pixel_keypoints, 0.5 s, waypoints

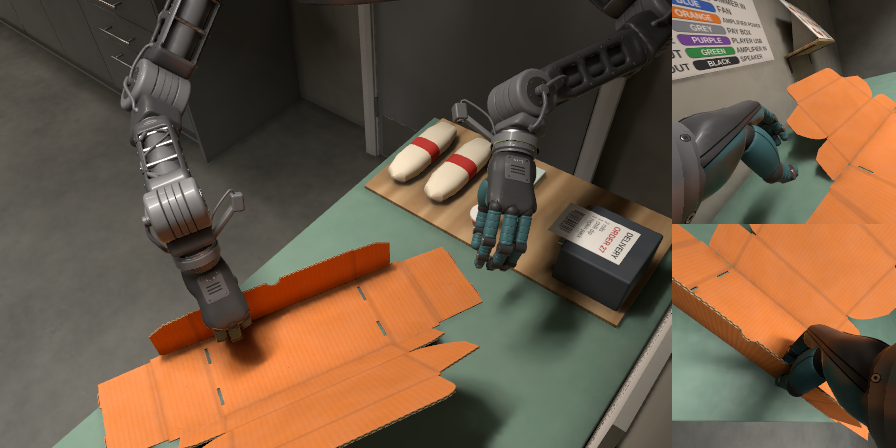R -158 148 908, -5 46 89, 47 79 -39, 0, tips 15 39 123, 22 52 125, 4 52 124, -12 50 122. L 202 36 804, -21 89 41, 5 -41 91, 42, tips 15 -18 124, 21 -75 125, 4 -75 125, -13 -76 122. Base. Camera 1608, -8 -67 -74

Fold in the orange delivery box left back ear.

R392605510399635509404652509t504534481i497481490m500494498r501496498 L660518564630609556636640565t500500500i500500500m500499499r500499500
